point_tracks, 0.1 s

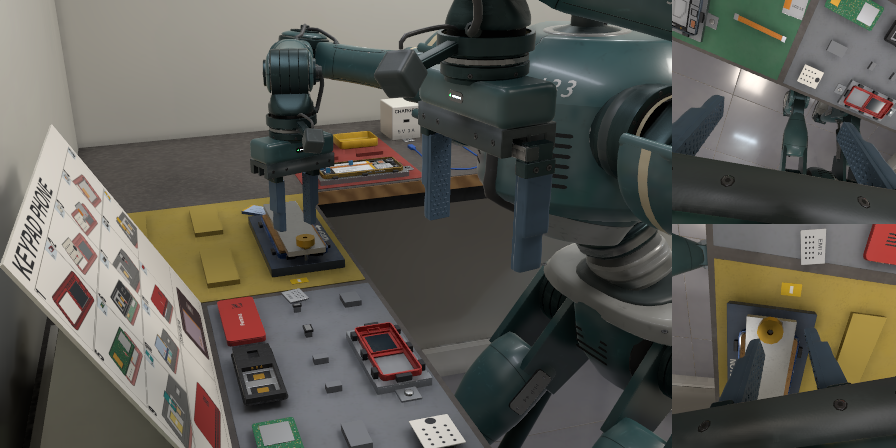R -59 -8 1102, 2 94 34, -81 21 -55, 40. L 112 2 606, 3 93 37, -42 -32 85, 110. Base. Camera 475, -3 -93 -37
0: (291.0, 135.6, 1.062)
1: (311.3, 213.3, 1.119)
2: (276.1, 221.9, 1.086)
10: (483.2, 73.4, 0.562)
11: (433.3, 201.5, 0.661)
12: (529.6, 255.1, 0.551)
base: (0.000, 0.000, 0.000)

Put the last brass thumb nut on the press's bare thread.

0: (262.7, 131.0, 1.062)
1: (273.9, 211.8, 1.116)
2: (248.9, 219.4, 1.065)
10: (482.9, 73.4, 0.562)
11: (433.1, 201.4, 0.661)
12: (529.3, 255.0, 0.551)
